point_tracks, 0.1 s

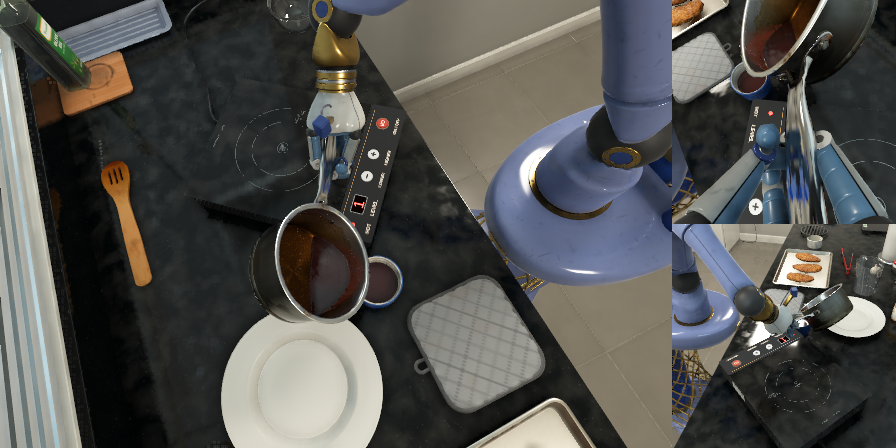R 1 -69 615, 1 88 47, -74 -31 60, 33, tips 0 33 106, -12 -7 123, 15 -22 105. Camera 1596, -6 -36 -93
0: (335.2, 108.7, 0.558)
1: (347.8, 186.2, 0.599)
2: (324.4, 178.4, 0.631)
3: (0.000, 0.033, 0.106)
4: (-0.012, -0.007, 0.123)
5: (0.015, -0.022, 0.105)

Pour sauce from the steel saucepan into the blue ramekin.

0: (320.5, 104.2, 0.553)
1: (336.5, 181.5, 0.592)
2: (321.4, 177.3, 0.618)
3: (0.000, 0.009, 0.132)
4: (0.014, 0.019, 0.028)
5: (-0.019, -0.005, 0.023)
